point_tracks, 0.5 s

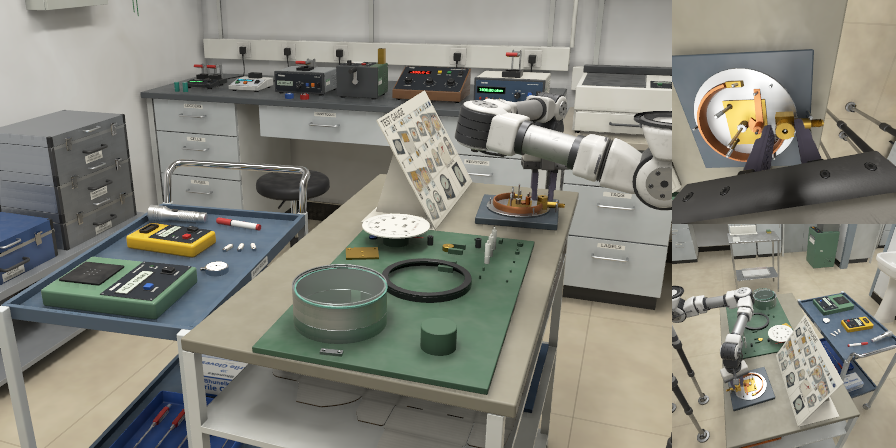R 519 -72 1826, 2 94 34, 99 2 -11, 29. Base. Camera 632, -2 -94 -35
0: (545.5, 147.7, 1.785)
1: (531.5, 194.0, 1.828)
2: (551.5, 194.4, 1.823)
base: (0.000, 0.000, 0.000)

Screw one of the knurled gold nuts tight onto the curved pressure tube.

0: (545.6, 147.6, 1.785)
1: (533.3, 195.3, 1.817)
2: (549.8, 193.0, 1.834)
